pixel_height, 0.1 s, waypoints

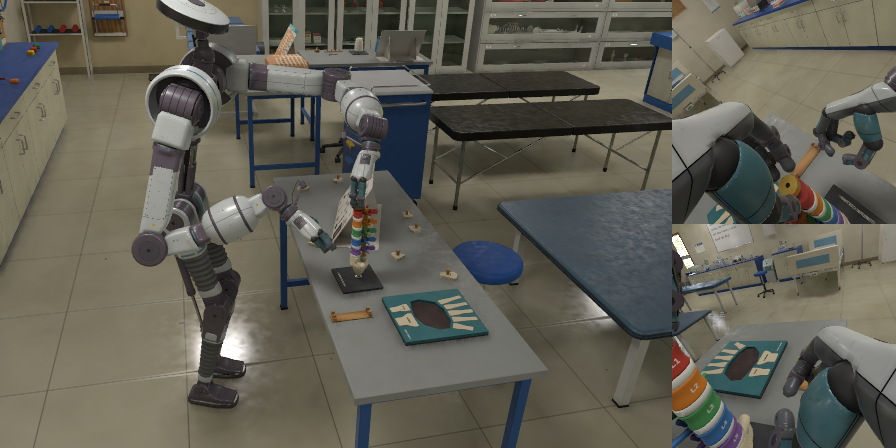R 20 1033 1819, 68 71 21, 29 0 -96, 7, tips 24 39 134, 27 78 136, 9 54 92. L 107 887 1874, 0 100 0, 16 0 99, 28, tips 22 -34 153, 34 -82 155, 8 -82 155. Base. Camera 1210, 2 46 89, 100 -3 0

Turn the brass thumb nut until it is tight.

R331245176500500500501t500500500m500500500 L358200321499441500503t500501500i500499500m501499500 B500500500
